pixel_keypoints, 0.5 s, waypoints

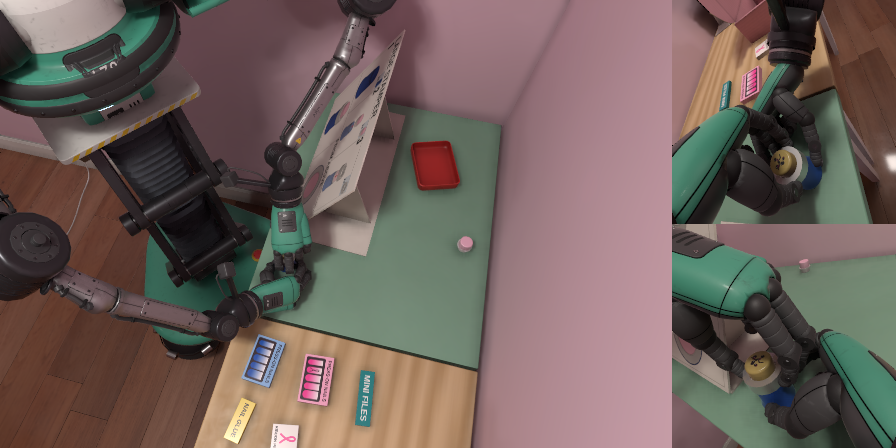R -107 87 988, 1 -43 90, 100 2 0, 31, tips 16 23 124, 25 69 126, 7 69 125, -10 43 56, -22 41 51. L -107 62 958, -3 45 89, -10 -89 44, 35, tips 14 -21 124, 24 -71 125, 6 -71 125, -10 -40 63, -21 -39 57. Base. Camera 939, 2 -46 -89

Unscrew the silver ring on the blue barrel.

R443607502441558502458559502t503528491i497484495m499487495r500500500l501498501 L444505499441537490457549507t503478495i499510498m500510497r500499495l500499496 B500500500
